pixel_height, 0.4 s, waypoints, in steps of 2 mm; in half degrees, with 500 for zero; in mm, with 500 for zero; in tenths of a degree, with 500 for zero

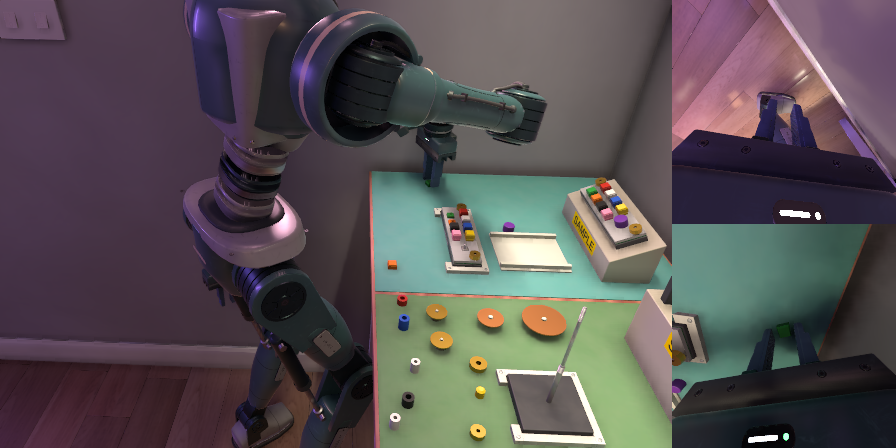R 238 632 1104, 0 100 0, -33 0 94, 29. L -304 1051 1117, -1 100 -3, 84 3 55, 21. Base. Camera 1454, 1 57 82, 100 -1 0

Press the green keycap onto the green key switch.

R430178410500500500484 L226298202 B500500500
